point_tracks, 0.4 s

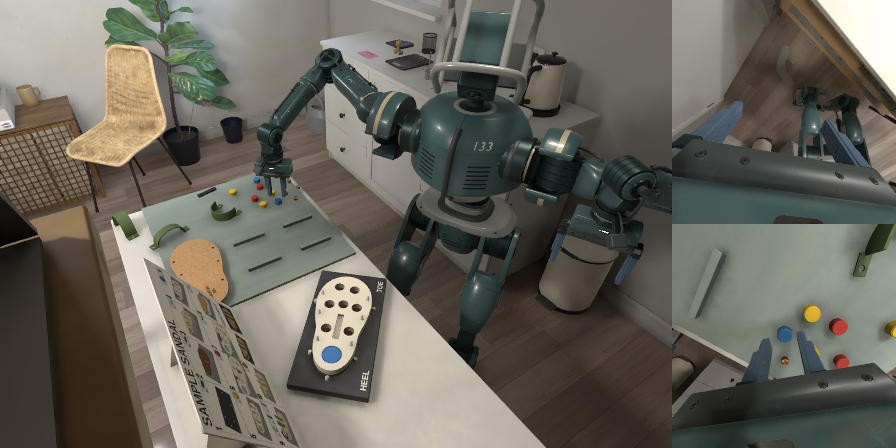R -195 -104 1428, 2 78 63, -99 -9 13, 36. L 501 83 868, 2 78 63, -83 -34 44, 110. Base. Camera 876, -2 -77 -63
0: (272.1, 159.7, 1.353)
1: (284.2, 192.0, 1.425)
2: (267.8, 190.7, 1.432)
10: (607.8, 217.6, 0.792)
11: (551.1, 252.7, 0.896)
12: (621.7, 277.3, 0.839)
base: (0.000, 0.000, 0.000)

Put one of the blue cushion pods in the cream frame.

0: (272.1, 160.2, 1.356)
1: (284.1, 192.3, 1.428)
2: (267.8, 191.0, 1.435)
10: (607.8, 217.8, 0.792)
11: (551.1, 252.9, 0.896)
12: (621.7, 277.4, 0.839)
